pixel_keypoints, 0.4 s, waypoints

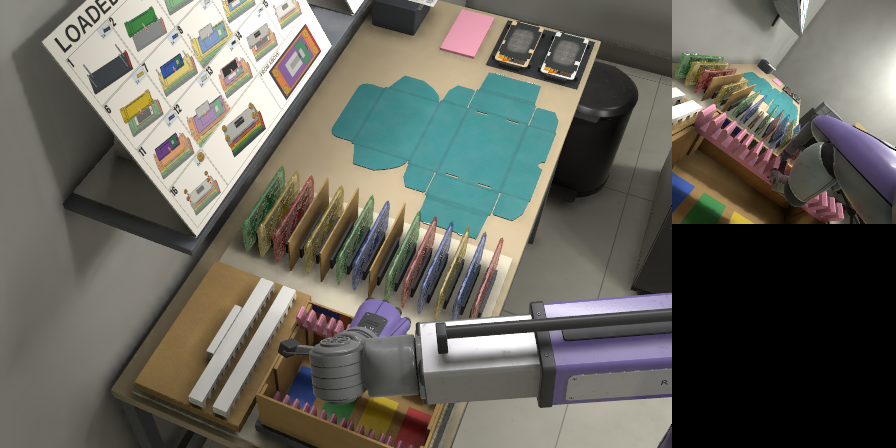R 56 175 1213, 11 46 88, 40 -83 38, 0, tips 16 32 121, 16 61 122, 7 32 70, -8 28 64, -17 31 56. Base. Camera 1205, 0 -63 -77

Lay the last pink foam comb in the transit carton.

R533641537534696530539680531t501510497i501491498m500500500r500500498l501500501
